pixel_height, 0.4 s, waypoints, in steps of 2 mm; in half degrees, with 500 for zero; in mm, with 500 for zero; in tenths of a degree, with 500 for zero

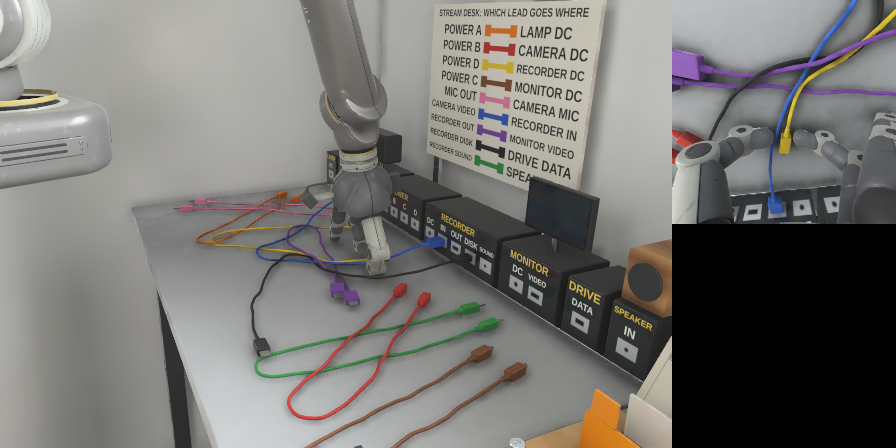R 56 402 923, 11 99 7, -24 -4 97, 23, tips 0 -25 157, 30 120 161, 0 21 160, -30 124 157. Base. Camera 1267, 0 34 94, 100 0 0

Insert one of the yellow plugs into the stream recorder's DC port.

R370260432499483500498t500501501i500503497m500500500r500500500 B500500500
